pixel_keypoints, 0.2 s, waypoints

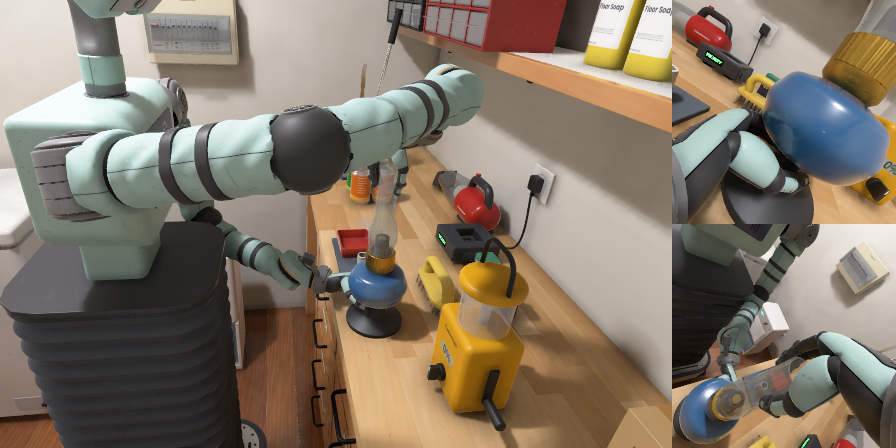R 93 -71 772, -4 88 48, -62 -40 67, 38, tips 13 14 104, 20 64 106, 5 64 105. L 82 165 905, 59 55 -59, -79 26 -55, 40, tips 13 -13 104, 18 -65 105, 4 -66 105. Base. Camera 622, 4 -88 -48

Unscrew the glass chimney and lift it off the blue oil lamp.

R558342501560447505541433497t500504500i500494500m500495500 L504564501528621503547608498t500496500i500505500m500505500 B500500500
